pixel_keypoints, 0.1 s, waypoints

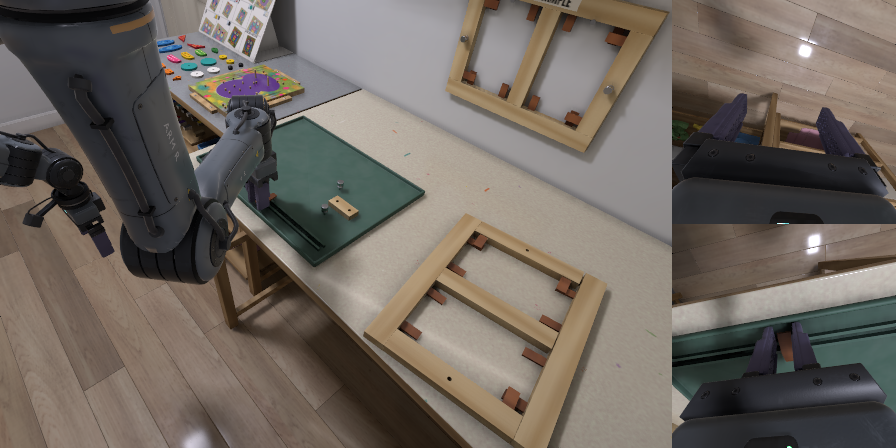R -174 -55 863, -6 72 70, -67 -54 50, 23. L -577 37 923, -6 72 69, -75 -49 44, 94. Base. Camera 1395, 6 -72 -69

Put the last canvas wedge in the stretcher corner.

R417395500427468502418456498 L241465500 B500500500
